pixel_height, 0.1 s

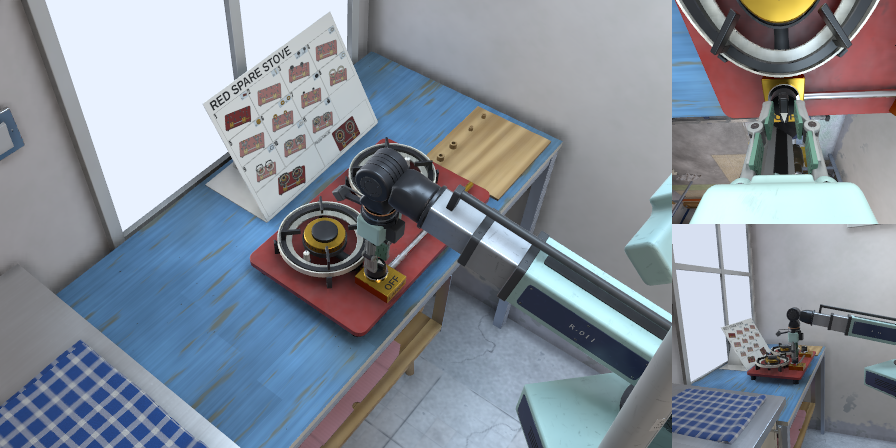R 78 1125 895, 0 100 0, 63 0 78, 26. Base. Camera 1241, 0 75 66, 100 0 0

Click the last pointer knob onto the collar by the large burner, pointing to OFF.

R377244156500500500525 B500500500
